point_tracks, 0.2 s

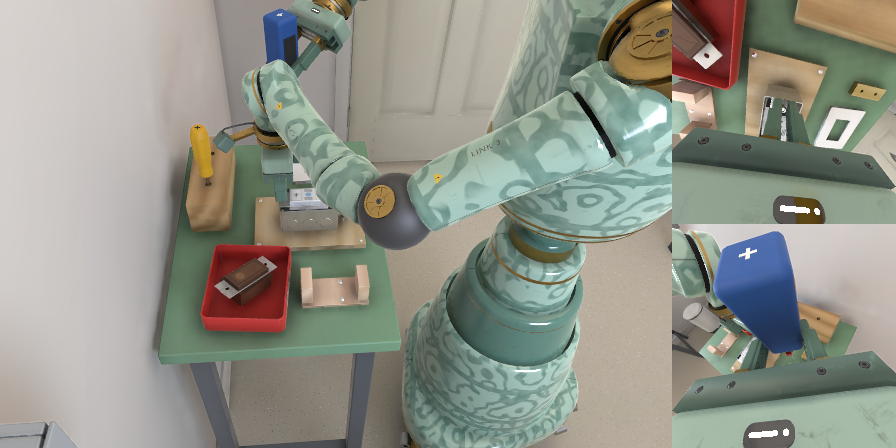R -91 -270 954, -61 79 -4, -71 -52 49, 42. L -97 -58 970, -2 66 75, -7 -75 66, 8. Base. Camera 769, 2 -67 -74
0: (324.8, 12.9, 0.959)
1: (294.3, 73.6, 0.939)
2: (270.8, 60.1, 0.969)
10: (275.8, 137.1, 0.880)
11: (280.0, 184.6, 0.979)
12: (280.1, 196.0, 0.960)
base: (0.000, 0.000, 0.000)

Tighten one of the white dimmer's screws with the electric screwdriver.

0: (325.1, 12.6, 0.959)
1: (292.5, 72.0, 0.941)
2: (273.0, 60.8, 0.966)
10: (276.0, 138.6, 0.881)
11: (280.1, 186.1, 0.980)
12: (280.2, 197.1, 0.962)
